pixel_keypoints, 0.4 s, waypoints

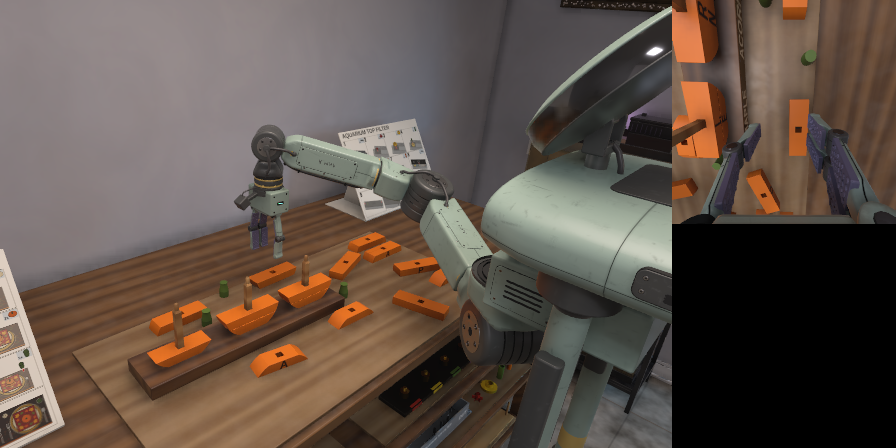R -158 51 1154, -6 91 40, -70 -32 63, 58. Base. Camera 654, 6 -91 -41

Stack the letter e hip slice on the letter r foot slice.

R436484558446559558427541555 B500500500
